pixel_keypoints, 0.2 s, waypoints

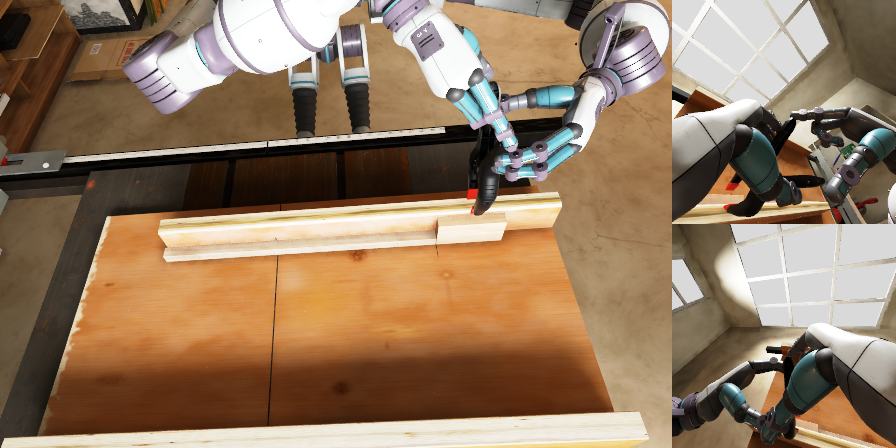R 226 -168 669, 71 39 58, 2 82 -58, 87, tips 21 -16 151, 22 130 153, 9 54 93. L 245 -136 712, -96 17 21, -2 -82 57, 92, tips 20 0 153, 30 -116 154, 7 -109 155. Camera 814, -9 -57 -82

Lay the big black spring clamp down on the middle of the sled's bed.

R583222476629267478643340480t500502501i500500500m500500499 L740339488648335489661405499t504456496i500529500m500518498
